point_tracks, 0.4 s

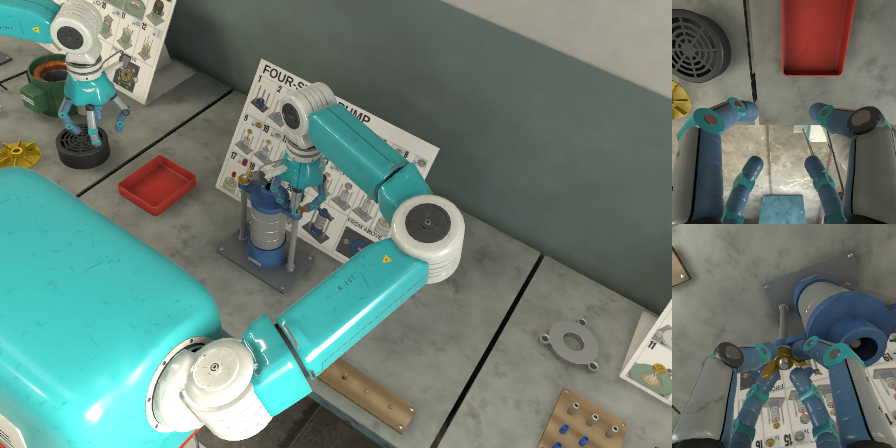R -69 -35 1117, -13 66 74, 13 -72 68, 20, tips 0 -17 123, 18 0 124, 0 17 123, -17 0 123. L -453 -183 1183, -12 66 74, 97 -7 23, 59, tips 0 36 123, 37 0 124, 0 -37 123, -36 0 123. Base. Camera 1004, 13 -67 -74
0: (302.5, 153.2, 1.028)
1: (294.6, 211.2, 1.103)
2: (298.5, 195.5, 1.130)
3: (0.000, -0.017, 0.123)
4: (0.018, 0.000, 0.124)
5: (0.000, 0.017, 0.123)
6: (-0.017, 0.000, 0.123)
10: (85.7, 73.4, 1.094)
11: (118.5, 125.8, 1.192)
12: (74.3, 127.3, 1.174)
13: (0.000, 0.036, 0.123)
14: (0.037, 0.000, 0.124)
15: (0.000, -0.037, 0.123)
16: (-0.036, 0.000, 0.123)
base: (0.000, 0.000, 0.000)

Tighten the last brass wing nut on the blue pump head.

0: (303.1, 153.1, 1.028)
1: (296.4, 211.2, 1.103)
2: (297.6, 195.4, 1.130)
4: (0.015, 0.000, 0.123)
6: (-0.016, 0.000, 0.123)
10: (85.8, 73.4, 1.094)
11: (118.6, 125.8, 1.192)
12: (74.5, 127.3, 1.174)
13: (0.000, 0.037, 0.123)
14: (0.037, 0.000, 0.123)
15: (0.000, -0.036, 0.123)
